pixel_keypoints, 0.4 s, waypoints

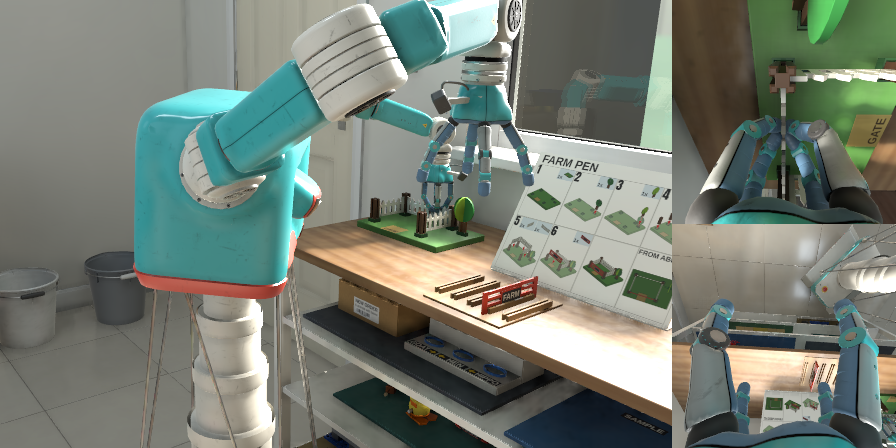R 192 -66 953, -3 96 27, 4 -27 96, 126, tips 0 -73 123, 72 0 123, 0 72 123, -72 0 123. L 276 -43 1898, -1 96 27, -11 26 -96, 6, tips 0 9 123, 10 0 124, 0 -10 122, -9 0 123. Base. Camera 524, 2 -96 -27

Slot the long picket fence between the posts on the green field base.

R644297500 L601412500599479496599473504t500510500i509500499m500490500r490500500 B500500500
